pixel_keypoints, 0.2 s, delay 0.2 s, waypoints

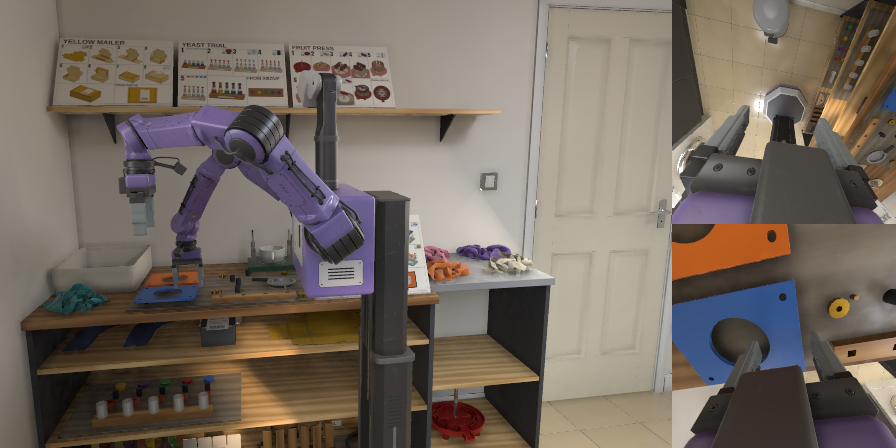R -508 207 1745, 1 98 18, 98 -4 18, 70. L -447 5 1177, 0 98 17, -18 -17 97, 94. Base. Camera 1417, 0 -98 -17

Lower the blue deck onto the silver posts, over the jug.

R351549503342600503365597502 L305425500 B500500500
